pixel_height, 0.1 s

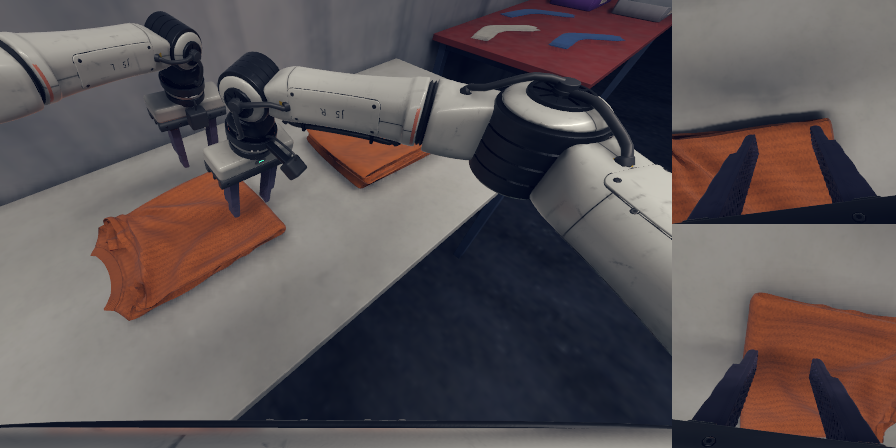R -173 393 367, -29 94 16, -72 -10 -69, 58. L -324 392 516, -29 94 16, 72 10 68, 58. Base. Head 0 52. Camera 488, 0 78 62, 100 0 0

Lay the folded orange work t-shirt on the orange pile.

R249201095500500500500 L197155096500500500500 B500500470 E500500
